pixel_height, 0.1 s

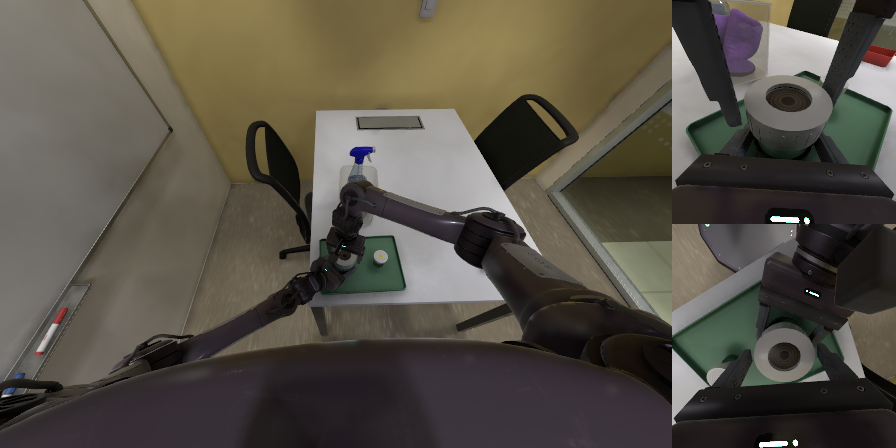R 30 693 343, 0 100 0, -94 0 34, 93. L 30 754 344, 64 42 64, 70 0 -71, 79. Base. Head -5 56. Camera 783, 0 83 56, 100 0 0

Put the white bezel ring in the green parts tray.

R344254090500500500472 L343261029500500500486 B500500500 E499500
